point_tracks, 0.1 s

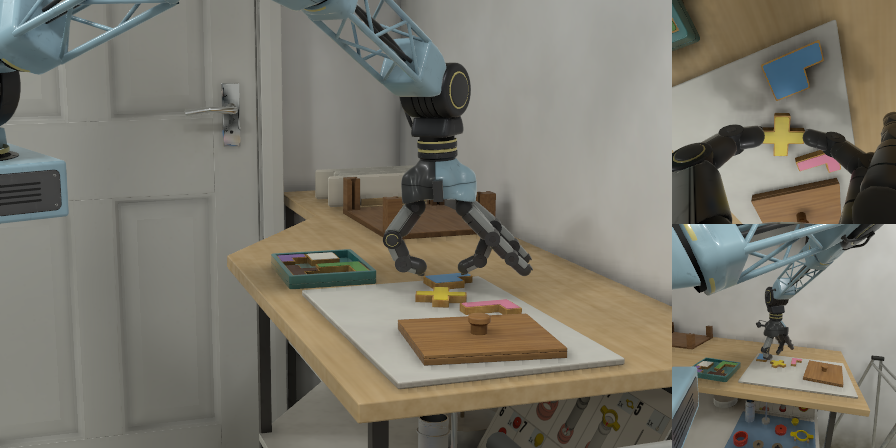R 163 73 1630, 6 98 20, 99 -4 -13, 46, tips 0 -36 158, 30 124 157, 0 34 160, -30 122 159. Camera 438, -1 -98 -19
0: (438.3, 193.6, 1.607)
1: (419.8, 271.3, 1.634)
2: (463.3, 270.0, 1.626)
3: (0.000, -0.036, 0.158)
4: (0.030, 0.124, 0.157)
5: (0.000, 0.034, 0.160)
6: (-0.030, 0.122, 0.159)

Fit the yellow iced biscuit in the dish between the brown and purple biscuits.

0: (437.1, 196.1, 1.608)
1: (419.3, 273.8, 1.636)
2: (462.6, 272.3, 1.627)
4: (0.030, 0.124, 0.158)
5: (0.000, 0.033, 0.160)
6: (-0.030, 0.125, 0.156)
